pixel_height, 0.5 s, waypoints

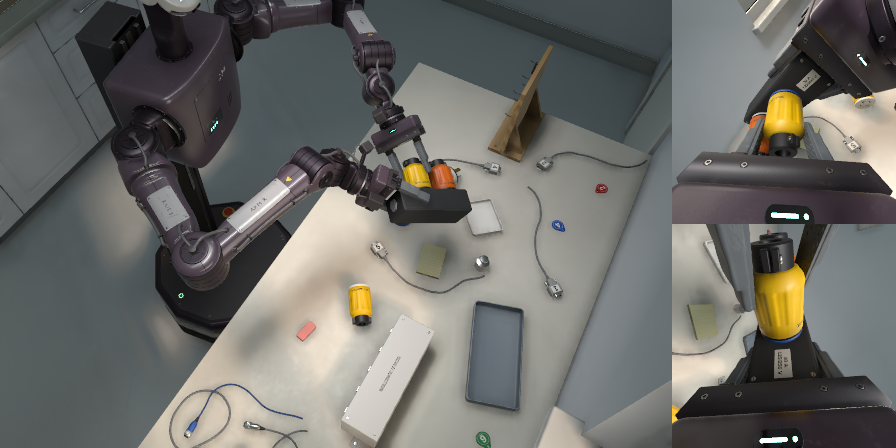R 175 1092 720, 90 39 -21, 38 -92 -7, 71. L 182 1089 807, 41 49 -77, -81 58 -7, 53. Base. Camera 1363, 0 85 52, 100 0 0

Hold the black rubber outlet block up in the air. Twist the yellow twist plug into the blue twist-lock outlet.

R414205272500501498490 L414171275500501500515 B500500500
